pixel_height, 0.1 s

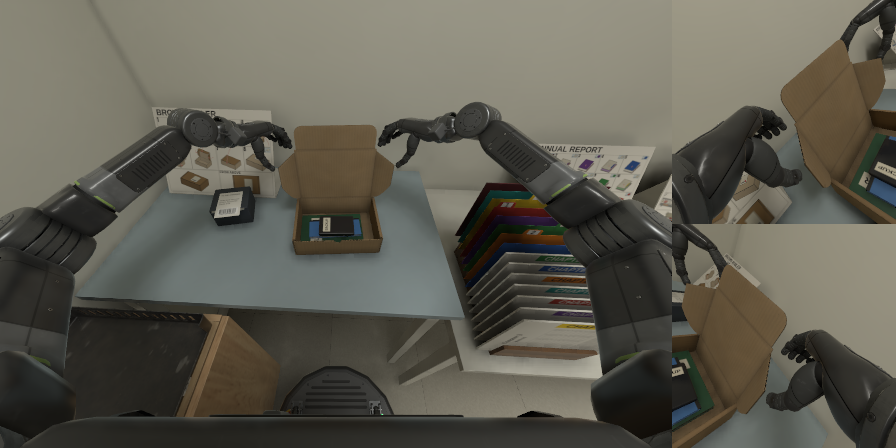R 158 350 574, -36 91 19, -53 -37 76, 66, tips 15 7 124, 21 88 125, 4 88 126, -12 89 122, -27 90 109. L -160 351 561, 34 91 22, -47 37 -80, 68, tips 15 -6 124, 21 -89 126, 4 -88 125, -13 -88 122, -27 -89 109. Base. Head 0 49. Camera 586, 0 75 66, 100 0 0

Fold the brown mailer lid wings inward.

R389152230501487480470t501527497i500486500m500492499r500497500l499497500 L280155230499512520492t500497500i500504500m500502500r500503500l500502500 B500500500
